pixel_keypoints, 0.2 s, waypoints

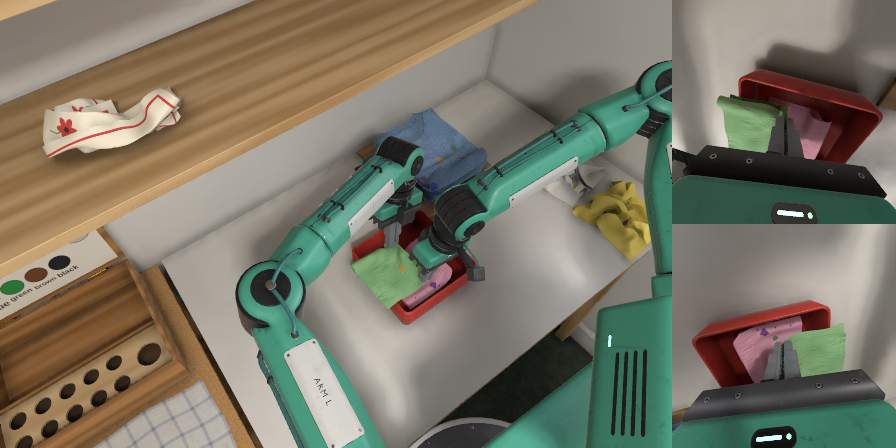R 186 104 961, -14 60 78, -82 38 -43, 3. L 122 35 1016, 1 76 65, 82 -38 43, 2. Base. Camera 938, -7 -58 -81

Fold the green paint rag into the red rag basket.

R616521523598568518593573521 L567456522565518518559522521 B500500500
